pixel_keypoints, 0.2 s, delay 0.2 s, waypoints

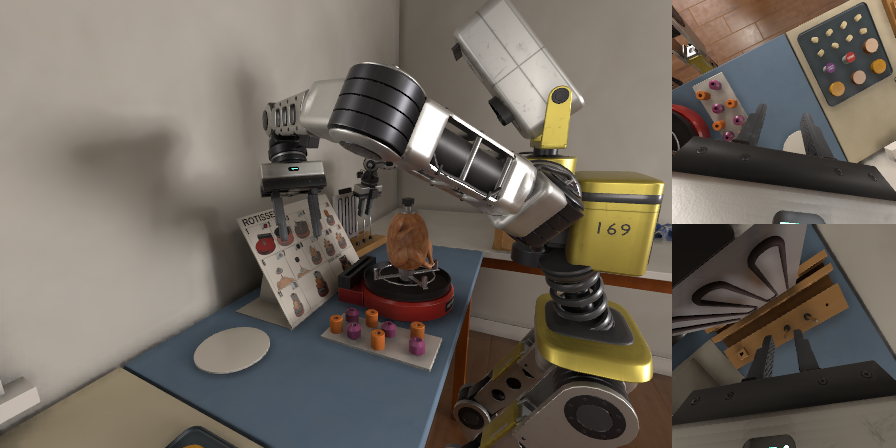R 114 -47 1298, -12 89 44, 81 -17 56, 28. L -62 14 553, 17 97 -15, -93 12 -34, 48. Base. Camera 435, -3 -97 -24

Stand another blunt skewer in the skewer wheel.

R532447502522489502531486502 L453413500445514501482507500 B500500500
